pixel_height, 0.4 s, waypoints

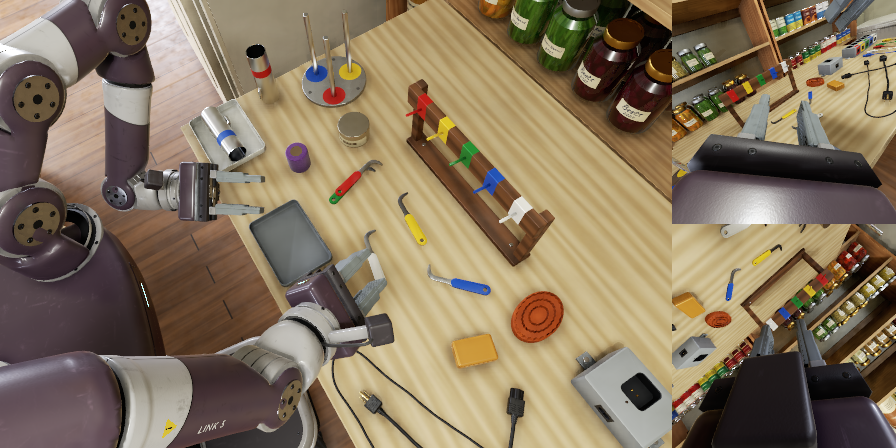R -16 569 205, 45 56 70, -44 -54 72, 35. L -195 633 370, 99 3 -10, -10 50 -86, 40. Camera 831, -9 89 44, 100 10 0

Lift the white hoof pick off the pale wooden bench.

R370267214502538555500 L285208240548529476500
